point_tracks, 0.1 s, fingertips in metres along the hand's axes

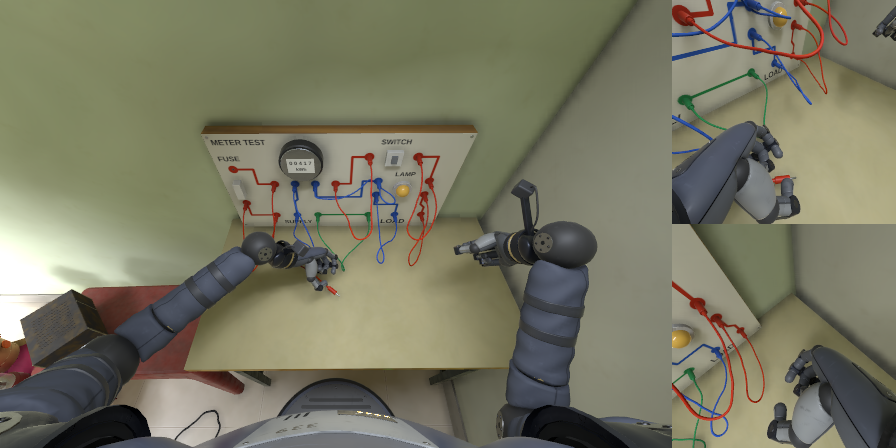R 292 59 595, -66 26 70, 71 -8 70, 17, tips 17 24 107, 17 69 108, 7 43 74, -10 40 66, -22 39 60. L -14 152 666, 47 82 34, -49 56 -67, 16, tips 17 -25 107, 17 -69 107, 6 -43 74, -10 -40 66, -21 -39 59. Base. Head 0 52. Camera 695, 0 -62 -78
0: (515.7, 236.7, 0.511)
1: (453.9, 248.8, 0.582)
2: (459.6, 246.5, 0.608)
3 thumb: (0.017, 0.024, 0.107)
4 index: (0.017, 0.069, 0.108)
5 middle: (0.007, 0.043, 0.074)
6 ring: (-0.010, 0.040, 0.066)
7 little: (-0.022, 0.039, 0.060)
10: (307.1, 244.2, 0.626)
11: (326.1, 284.4, 0.654)
12: (332.9, 274.8, 0.679)
13 thumb: (0.017, -0.025, 0.107)
14 index: (0.017, -0.069, 0.107)
15 middle: (0.006, -0.043, 0.074)
16 ring: (-0.010, -0.040, 0.066)
17 little: (-0.021, -0.039, 0.059)
base: (0.000, 0.000, 0.000)
head: (0.000, 0.901)

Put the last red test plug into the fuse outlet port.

0: (515.6, 236.6, 0.511)
1: (453.9, 248.7, 0.582)
2: (459.6, 246.4, 0.608)
5 middle: (0.007, 0.044, 0.073)
6 ring: (-0.010, 0.041, 0.065)
7 little: (-0.021, 0.039, 0.059)
10: (309.3, 249.6, 0.641)
11: (326.0, 287.7, 0.678)
12: (333.8, 278.1, 0.699)
13 thumb: (0.017, -0.025, 0.106)
15 middle: (0.006, -0.044, 0.074)
head: (-0.001, 0.901)
